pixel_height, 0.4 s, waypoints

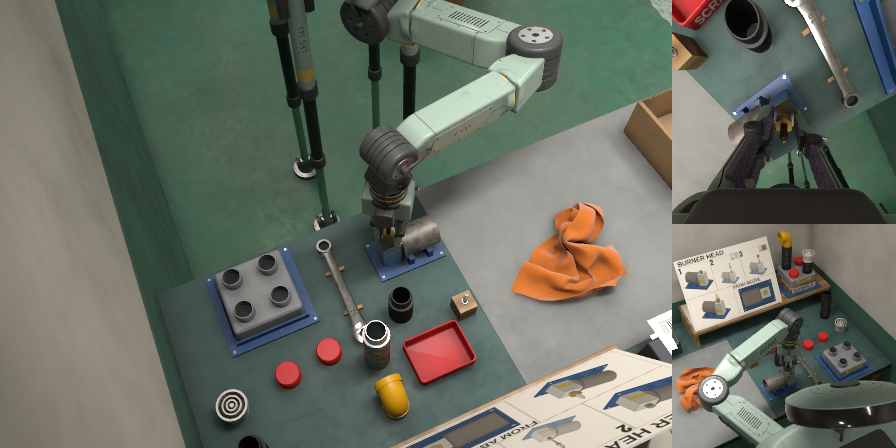R 22 1075 595, 0 100 0, -98 0 22, 26. Camera 1184, -6 87 50, 100 7 0

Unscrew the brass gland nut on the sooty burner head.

R388231109500500500474
